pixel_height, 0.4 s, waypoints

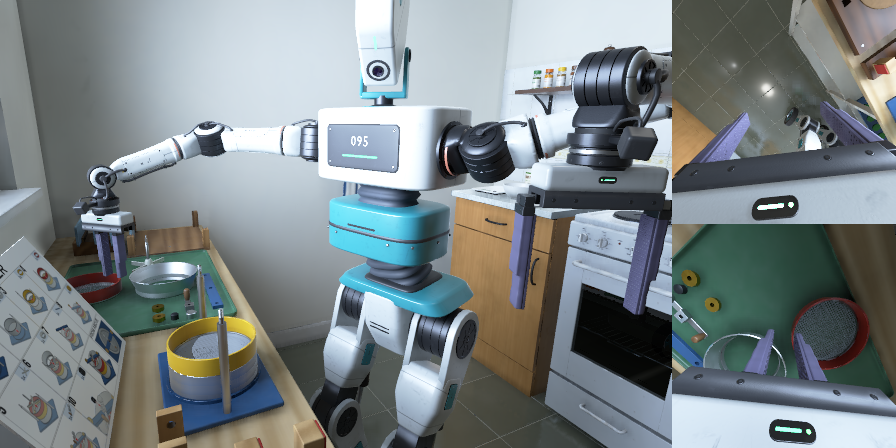R -600 398 1041, 1 100 0, -96 1 29, 36. L 299 210 466, 0 100 0, -100 0 8, 128. Base. Camera 484, 0 24 97, 100 -1 0

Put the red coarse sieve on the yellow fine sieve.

R112271082500502501500 L575298274 B500500500
